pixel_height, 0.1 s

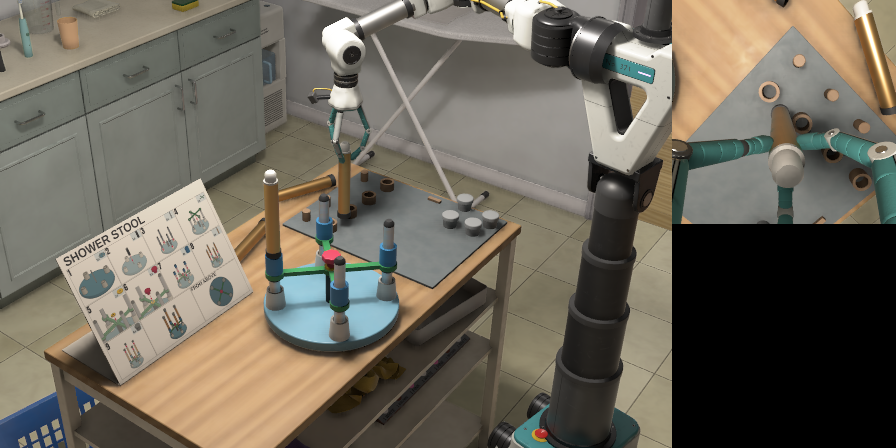R 25 1177 2169, 0 100 -1, 38 1 92, 24, tips 0 -17 197, 17 10 198, -15 10 198. Base. Camera 1383, 0 54 84, 100 0 0

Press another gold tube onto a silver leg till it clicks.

R344139263500500500528t500537484i451471470m548469470 B500500500
